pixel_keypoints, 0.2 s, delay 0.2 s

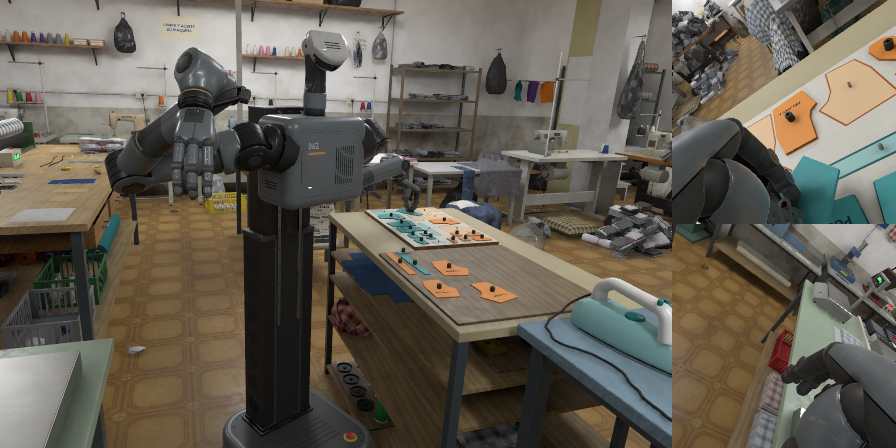R -238 -73 885, -4 96 28, 13 28 -95, 96, tips 17 -13 122, 29 106 123, 6 107 125, -18 107 121. L 316 -67 2084, -4 96 27, -89 9 -45, 3, tips 17 -36 123, 24 -55 125, 6 -55 124, -14 -43 57. Base. Camera 583, 4 -96 -28

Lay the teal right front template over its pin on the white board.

R366337500 L567430527564470528566470526t501491497i500506498m500504498r500500500 B500500500
